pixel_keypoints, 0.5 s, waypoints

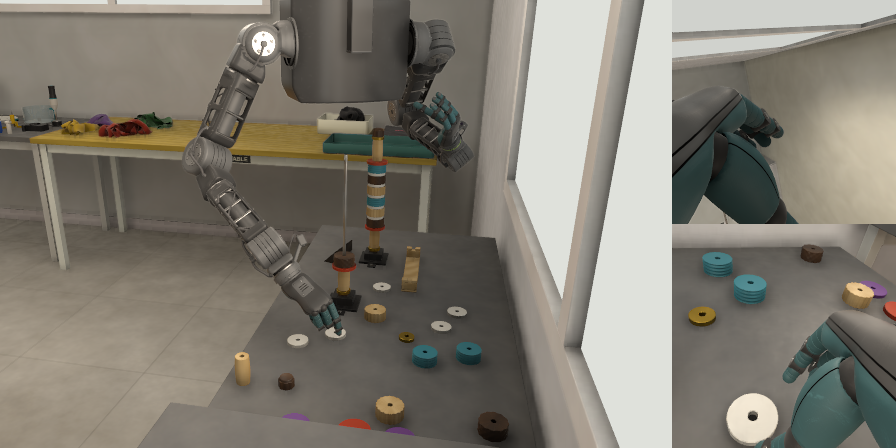R -18 227 1290, 30 79 54, 61 28 -74, 38, tips 15 10 125, 15 83 126, 7 44 75, -10 40 66. L 237 -316 1467, -77 -58 -28, -32 -4 95, 96, tips 15 12 123, 21 -106 124, 4 -106 125, -13 -107 122. Base. Camera 695, 1 -94 -34

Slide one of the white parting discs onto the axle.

R481602517491650514505664519t500500500i500500500r500500500 B500500500
